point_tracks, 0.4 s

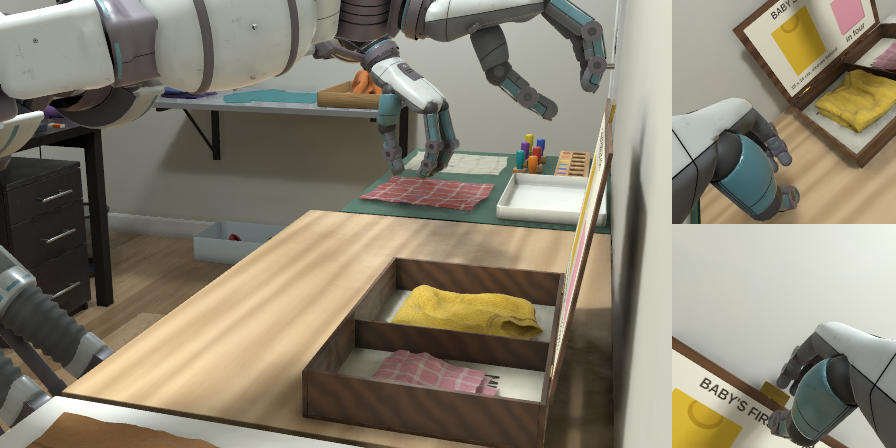R 252 -148 912, 59 81 3, 76 -54 -36, 32, tips 21 32 153, 30 84 154, 6 84 155. L 121 -93 1309, 0 96 26, -85 -14 51, 28, tips 22 -34 153, 30 -82 154, 5 -82 154. Base. Camera 438, 0 -96 -27
0: (500.1, 0.2, 0.909)
1: (543.7, 102.8, 0.921)
2: (584.0, 74.6, 0.903)
3: (0.021, 0.032, 0.153)
4: (0.030, 0.084, 0.154)
5: (0.006, 0.084, 0.155)
10: (413.2, 87.6, 1.278)
11: (397.7, 162.4, 1.322)
12: (424.7, 165.6, 1.297)
13: (0.022, -0.034, 0.153)
14: (0.030, -0.082, 0.154)
15: (0.005, -0.082, 0.154)
base: (0.000, 0.000, 0.000)

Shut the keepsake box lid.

0: (528.8, 4.0, 0.904)
1: (574.6, 105.9, 0.917)
2: (615.5, 76.5, 0.897)
4: (0.029, 0.084, 0.155)
5: (0.006, 0.084, 0.154)
10: (413.2, 87.8, 1.277)
11: (397.7, 162.6, 1.321)
12: (424.6, 165.8, 1.297)
